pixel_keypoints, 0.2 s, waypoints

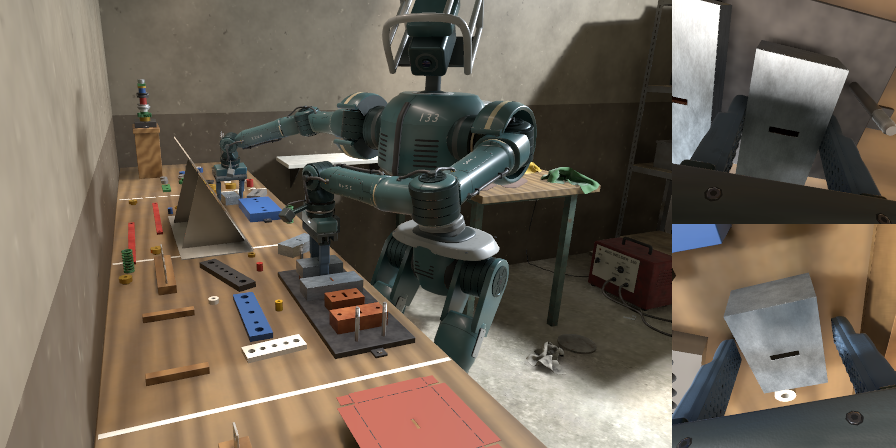R -391 -104 1886, -11 86 50, -91 12 -40, 71. L -39 94 1181, -1 95 30, -36 -28 89, 53. Base. Camera 1344, 1 -95 -30

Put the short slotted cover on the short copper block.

R394412500 L483492503478559499487573507 B500500500
